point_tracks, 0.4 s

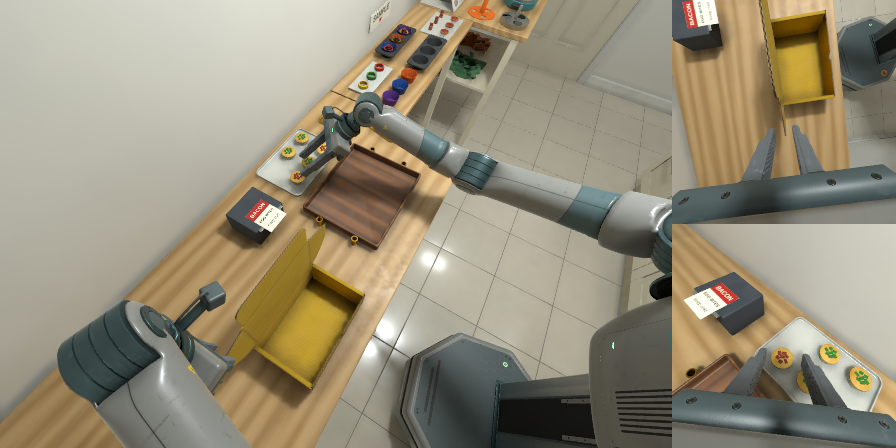R -96 -186 946, -69 43 58, -11 -86 50, 62. L -202 228 526, 1 43 90, 85 47 -23, 30. Base. Camera 810, 4 -50 -86
0: (330.4, 139.8, 0.876)
1: (304.6, 173.0, 0.926)
2: (303.0, 152.6, 0.966)
10: (185.1, 353.7, 0.417)
11: (228.3, 365.0, 0.520)
12: (206.0, 348.3, 0.531)
base: (0.000, 0.000, 0.000)

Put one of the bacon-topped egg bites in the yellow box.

0: (323.1, 151.0, 0.911)
1: (298.6, 182.4, 0.961)
2: (297.4, 162.4, 1.002)
10: (185.1, 353.6, 0.417)
11: (228.3, 364.9, 0.520)
12: (205.9, 348.2, 0.532)
